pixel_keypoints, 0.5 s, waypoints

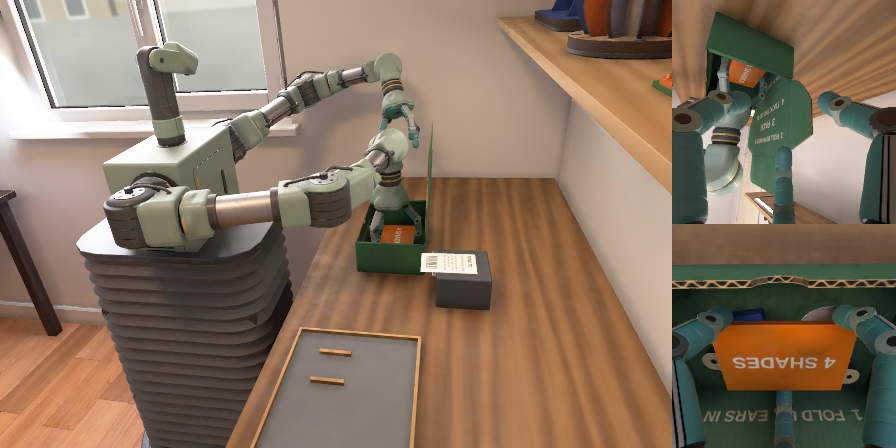R 141 31 1209, 8 88 46, 67 -39 63, 105, tips 0 -59 148, 50 27 148, -57 33 147. L 197 -232 1322, 20 96 -21, 73 0 68, 68, tips 0 42 146, 36 -21 146, -36 -21 146. Base. Camera 622, -7 -89 -46

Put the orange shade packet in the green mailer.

R552453501535534494569500506t500485500i516510500m487507500 L559319500579379502557373498t500500500i500500500m500500500 B500500500
